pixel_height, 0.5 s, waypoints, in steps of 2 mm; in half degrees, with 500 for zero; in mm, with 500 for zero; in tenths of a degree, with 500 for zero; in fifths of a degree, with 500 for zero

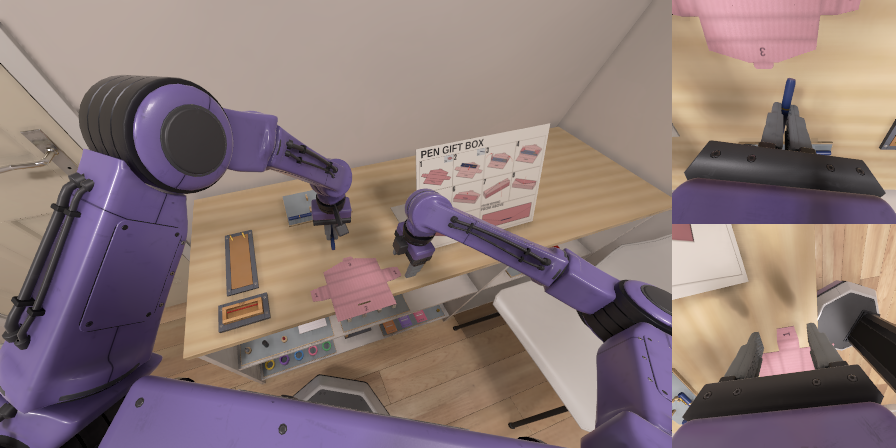R 185 581 326, 0 100 0, 30 0 -95, 62. L -12 561 403, 0 100 1, -99 0 -10, 10. Base. Head 8 52. Camera 1413, 0 79 62, 100 0 0

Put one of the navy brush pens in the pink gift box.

R404261416500500500500 L341257426500597501498 B500500500
